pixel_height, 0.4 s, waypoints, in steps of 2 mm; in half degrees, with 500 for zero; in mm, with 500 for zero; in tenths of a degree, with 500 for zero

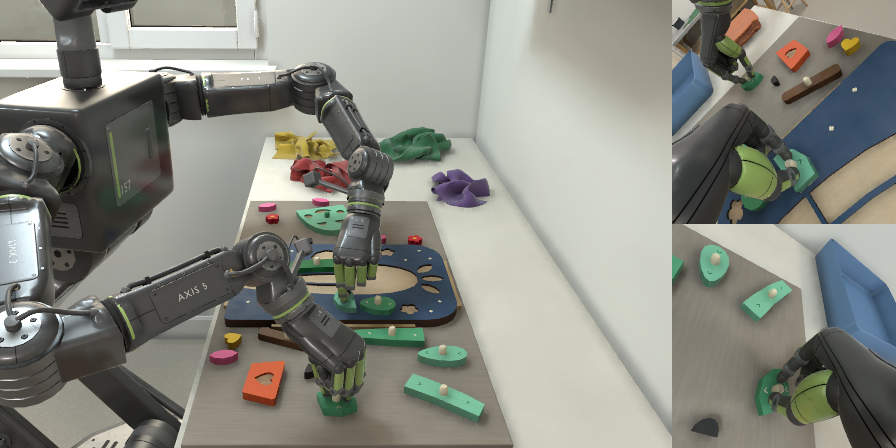R 5 592 709, 0 100 0, 93 0 -36, 4, tips 15 34 125, 15 61 126, 6 43 75, -10 40 66, -21 39 60. L 21 580 954, -3 100 -1, 21 2 98, 2, tips 15 -35 125, 16 -59 126, 7 -45 63, -10 -43 56, -22 -42 51. Base. Camera 1433, 0 43 90, 100 -1 0

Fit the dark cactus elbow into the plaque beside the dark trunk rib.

R336390420500500500496t500504499i500493500m500500500r500500500l500500500 L345286430500500500511t500509500i499492500m500502505r500501503l500501503 B500500500
